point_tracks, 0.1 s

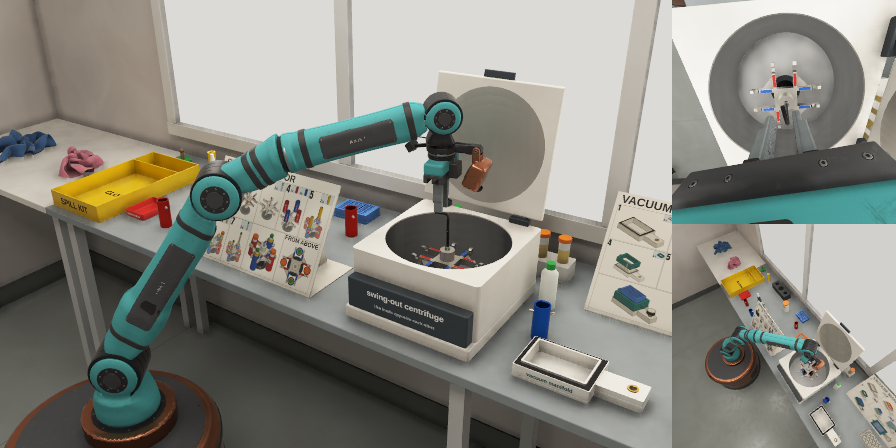R 250 -46 1642, 5 90 43, 47 -40 78, 24. Base. Camera 1773, -3 -90 -44
0: (440.6, 156.1, 1.591)
1: (436.6, 207.1, 1.625)
2: (443.2, 200.2, 1.659)
base: (0.000, 0.000, 0.000)

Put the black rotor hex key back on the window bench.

0: (431.9, 150.5, 1.572)
1: (438.9, 202.2, 1.599)
2: (441.3, 194.7, 1.637)
